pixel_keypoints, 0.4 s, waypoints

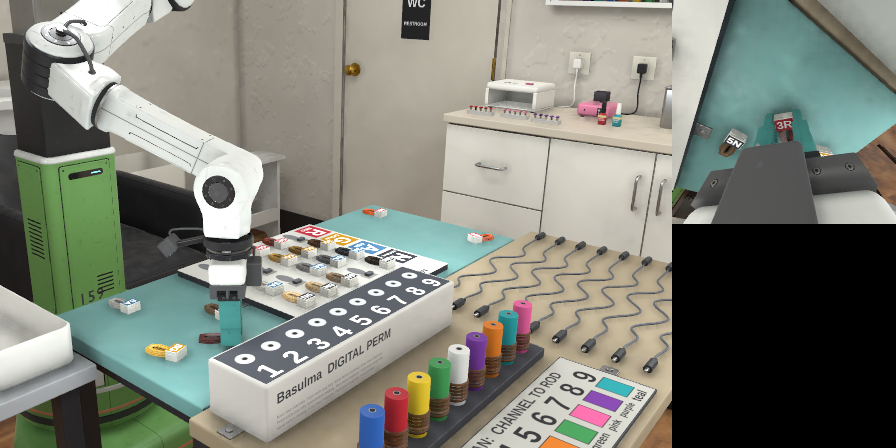R -154 159 1044, -1 95 31, 6 31 -95, 25. Base. Camera 494, 2 -95 -31

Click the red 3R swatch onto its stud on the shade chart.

R393534496396643485395652508 B500500500
